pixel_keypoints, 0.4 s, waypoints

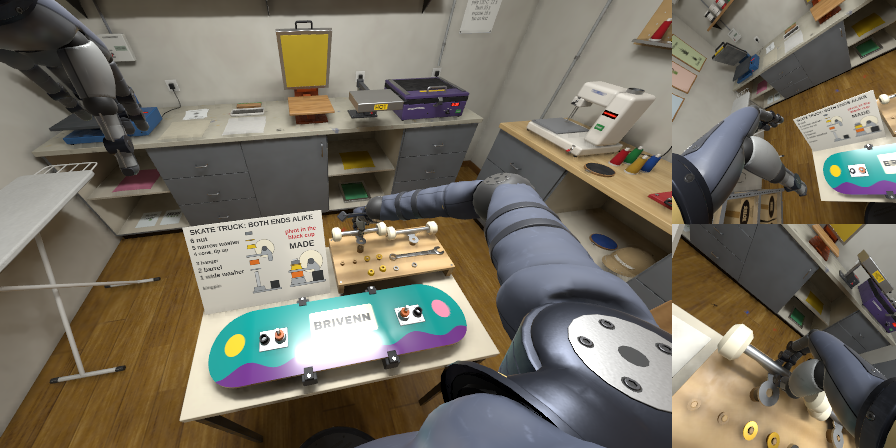R 86 27 898, 0 71 70, -21 -68 70, 9, tips 16 34 124, 24 58 125, 6 58 126, -9 40 61, -20 39 55. L -236 -97 278, 0 72 70, 46 62 -64, 96, tips 15 12 123, 21 -106 124, 4 -106 125, -13 -107 122, -28 -104 102. Base. Camera 1629, 0 -71 -70

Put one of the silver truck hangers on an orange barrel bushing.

R525470376523515392521509383t502518493i499492497m499492497r499500496l500500498 L207161492291409494299347495 B500500500
